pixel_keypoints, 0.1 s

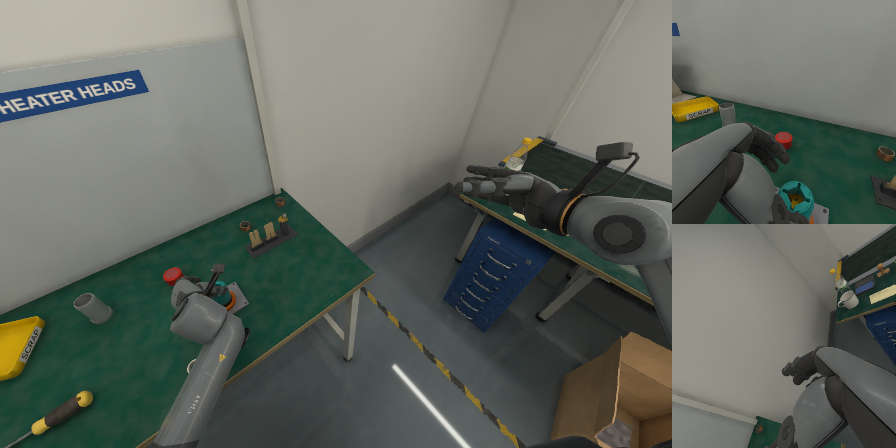R 238 -77 488, -85 -20 49, 53 -30 80, 96, tips 17 -13 122, 29 106 123, 6 107 125, -18 107 121. L -328 162 703, 12 13 98, 98 16 -14, 62, tips 17 -8 124, 27 -86 125, 6 -86 125, -13 -41 67. Base. Head -10 45. Camera 726, 0 -71 -70

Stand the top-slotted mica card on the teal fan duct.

R713448500 L342592510386593507361584507t500496500i500504500m500505500r500500500 B500500500
